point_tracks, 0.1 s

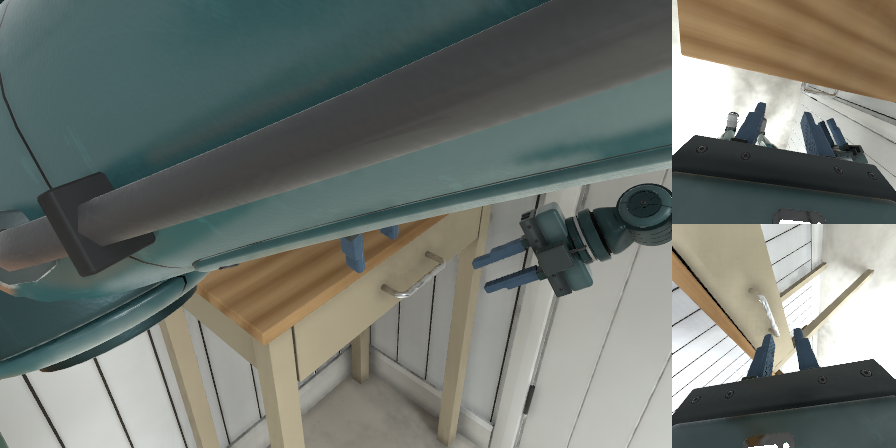R 214 70 697, -78 39 49, 47 88 6, 28. L 42 22 559, 9 66 75, 66 -60 45, 50. Base. Camera 1192, -3 -84 -54
0: (573.6, 241.1, 0.638)
1: (479.2, 257.7, 0.695)
2: (494.6, 287.3, 0.698)
10: (366.8, 163.4, 0.470)
11: (390.7, 224.2, 0.575)
12: (351.6, 262.5, 0.544)
base: (0.000, 0.000, 0.000)

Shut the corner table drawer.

done
